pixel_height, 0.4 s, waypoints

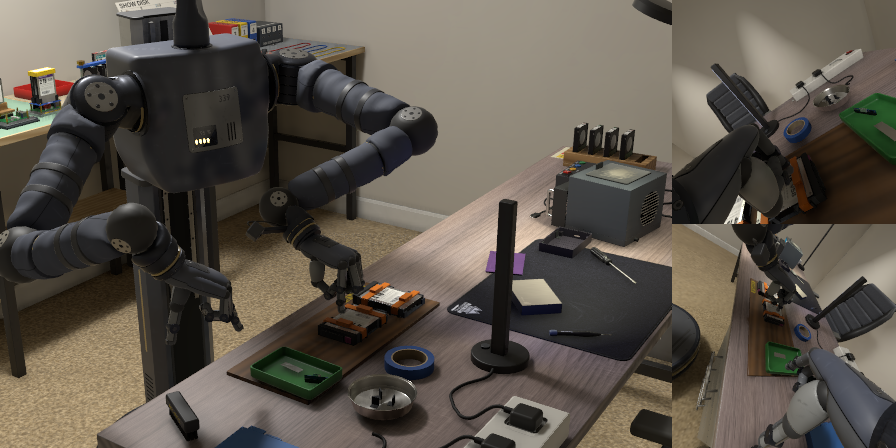R -209 684 1320, 0 100 0, 91 0 41, 67, tips 15 -10 124, 15 100 126, 6 44 74, -10 40 66, -22 39 59. L 6 738 1509, 22 94 -26, -79 33 52, 0, tips 21 -43 80, 18 -44 123, 6 -44 75, -10 -40 67, -22 -38 60. Base. Camera 798, 0 36 93, 100 1 0

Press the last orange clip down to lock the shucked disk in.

R205329115500500500501i500504498m500500499r500500500l500500499 L333256150501500500500t500499500i499496502m500501500r500500501l500500500 B500500500
